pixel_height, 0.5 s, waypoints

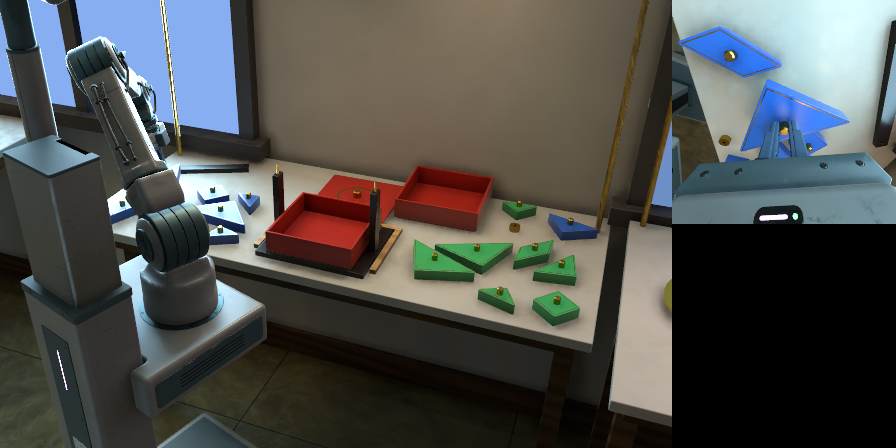R -452 843 1717, 22 98 -4, 18 0 98, 13. Base. Camera 939, 0 50 87, 100 0 0

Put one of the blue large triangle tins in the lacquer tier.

R179153162500403500487 B500500500
